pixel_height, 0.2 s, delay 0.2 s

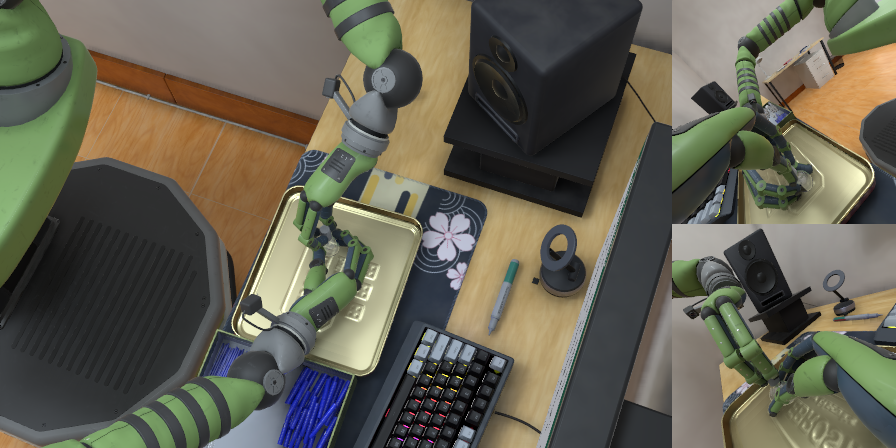R -155 1286 527, -9 48 87, 97 -14 18, 25, tips 15 23 147, 23 62 144, 6 64 144. L -149 1246 537, -14 96 -25, 60 28 75, 11, tips 16 -30 146, 24 -54 144, 6 -58 144. Camera 1309, -10 91 40, 99 11 0

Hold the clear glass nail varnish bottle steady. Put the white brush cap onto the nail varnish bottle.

R324243023500500500485t502513500i499492497m500494497 L325227061500500500514t500509501i500492500m500494500
